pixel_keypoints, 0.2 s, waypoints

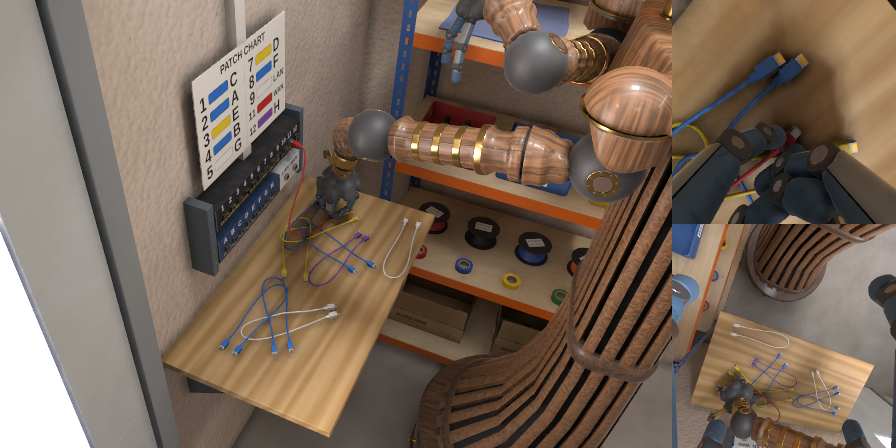R 349 -379 1456, 8 87 49, -71 40 -58, 195, tips 0 -110 179, 109 0 179, 0 109 179, -109 0 179. L -13 -39 1900, -17 62 76, 39 -67 63, 0, tips 0 -21 148, 13 2 181, 0 24 105, -13 1 181. Base. Camera 1254, 5 -75 -66

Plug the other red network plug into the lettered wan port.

R647182501670244500619277500t500500500i500500500m500500500r500500500 L503435495497471495495477495t500495494i487501493m500502507r512500494 B500500500
